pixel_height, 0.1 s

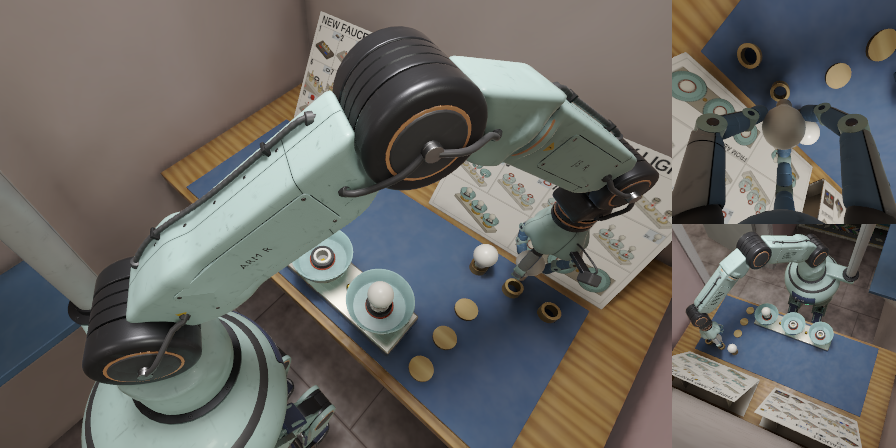R 343 609 319, -1 100 0, -93 -1 37, 42, tips 0 -29 146, 25 14 146, -25 15 146. Base. Camera 743, -4 82 57, 100 4 0

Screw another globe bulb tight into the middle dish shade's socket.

R516251171500490501485t500510496i485492494m515491493 B500500500
